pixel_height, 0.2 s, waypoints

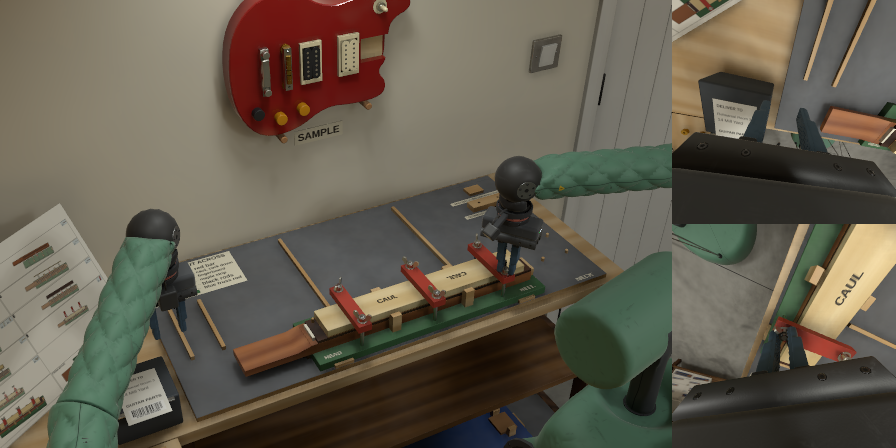R 337 1041 1337, 0 100 0, -89 0 45, 12. L -315 1016 1132, 0 100 0, 90 0 43, 38. Base. Camera 1150, -1 57 82, 100 1 0

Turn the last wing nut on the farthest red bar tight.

R506266108500502500488 L168327134500500500500
